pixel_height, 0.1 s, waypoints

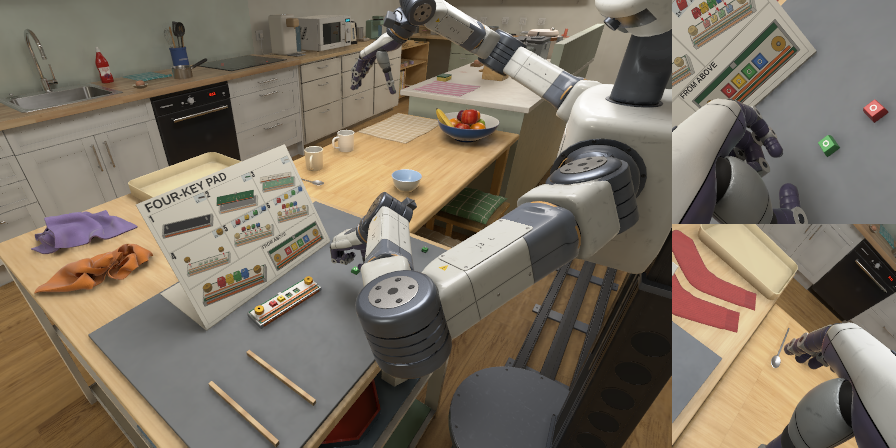R 94 231 1065, 0 100 0, -83 0 56, 96, tips 15 -12 123, 21 106 124, 4 106 125, -13 107 122, -28 104 102. L 27 574 720, -1 100 0, 72 1 -69, 15, tips 17 -26 106, 17 -68 108, 6 -44 74, -10 -40 66, -22 -40 60. Base. Camera 633, -1 53 85, 100 3 0

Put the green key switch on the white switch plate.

R372087401 L388253060500497500501t500501500i500500501m500500500r500500498l500500500 B500500500
